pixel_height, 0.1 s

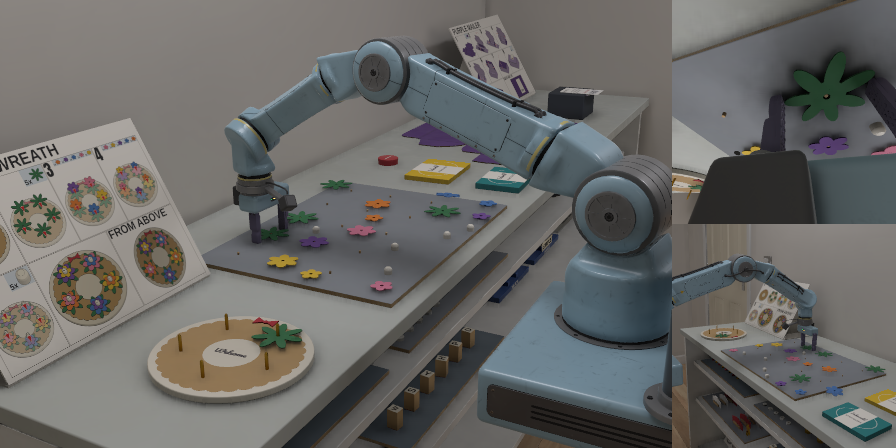R -160 541 1451, 0 100 -1, 55 0 84, 72. Base. Camera 563, -1 34 94, 100 3 0

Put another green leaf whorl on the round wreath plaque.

R257235022500500500460
